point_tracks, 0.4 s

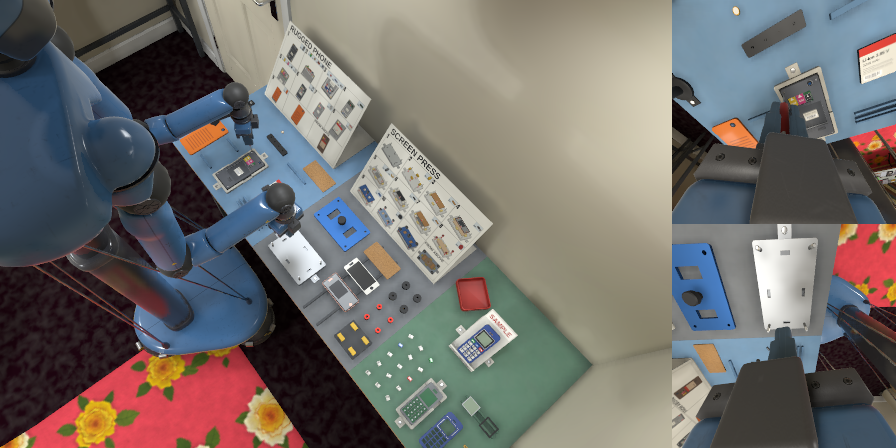R -142 23 1377, 0 41 91, -68 67 -30, 0. L -295 -288 1554, 0 40 92, 5 91 -40, 14. Base. Camera 1407, 0 -40 -92
0: (283.7, 213.7, 1.267)
1: (290.1, 228.5, 1.380)
2: (285.3, 232.9, 1.374)
10: (241.4, 116.2, 1.445)
11: (247.8, 142.3, 1.548)
12: (248.1, 133.9, 1.561)
base: (0.000, 0.000, 0.000)

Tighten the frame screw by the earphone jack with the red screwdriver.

0: (283.9, 213.6, 1.267)
1: (290.3, 228.4, 1.380)
2: (285.5, 232.9, 1.374)
10: (241.5, 117.2, 1.447)
11: (246.0, 141.0, 1.554)
12: (250.0, 136.9, 1.560)
